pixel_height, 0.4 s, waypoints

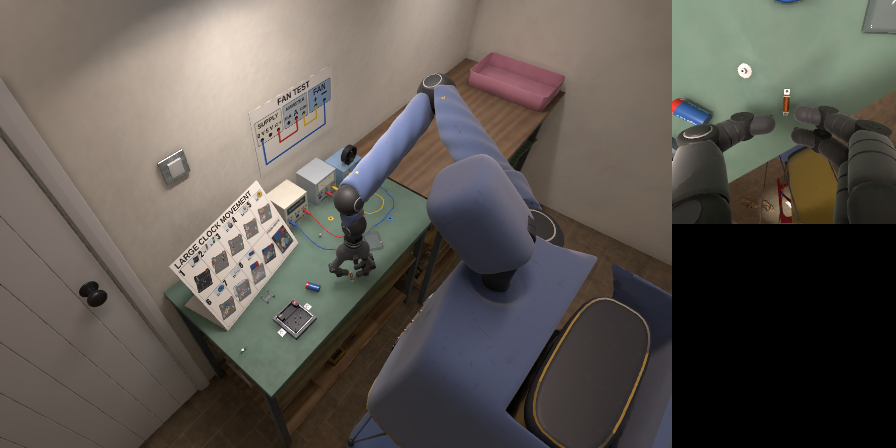R 49 1189 797, 0 100 1, 98 0 19, 20, tips 0 -22 159, 15 21 160, -15 20 160. Base. Camera 1233, 0 76 65, 100 1 0

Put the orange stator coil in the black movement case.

R351276000500500500501t500500500i500500500m500500500 B500500500
